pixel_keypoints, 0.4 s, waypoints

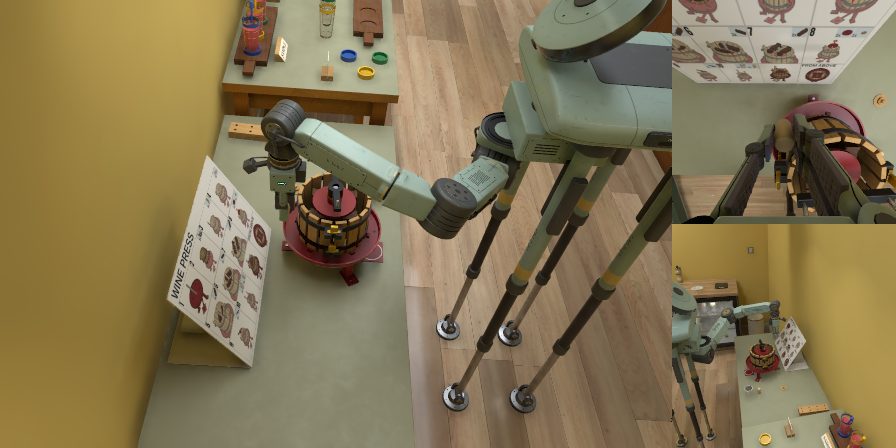R -118 -35 1267, -6 66 74, 3 -74 67, 22. Base. Camera 1180, 6 -66 -74

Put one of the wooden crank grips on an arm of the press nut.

R462356493461424499462414488 B500500500
